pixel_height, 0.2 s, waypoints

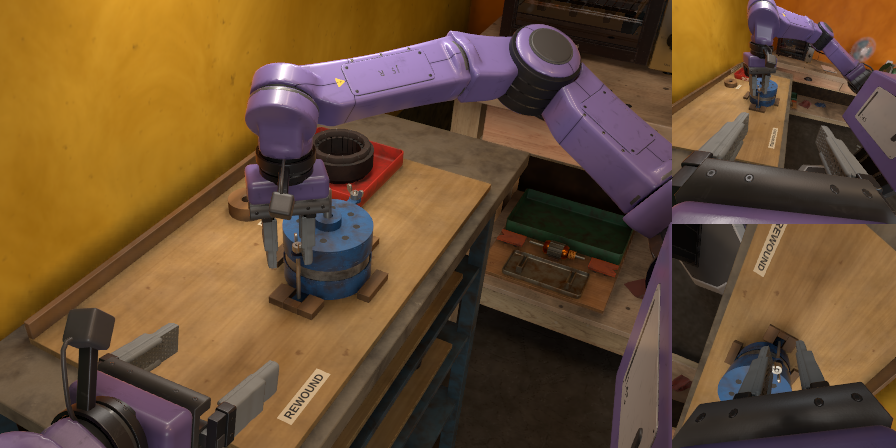R -51 565 723, 0 100 0, -98 0 -19, 34. L -98 460 435, 44 28 85, 89 -3 -45, 94. Camera 682, 1 58 81, 100 -2 0

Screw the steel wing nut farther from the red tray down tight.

R273252116500500500499 L213360221
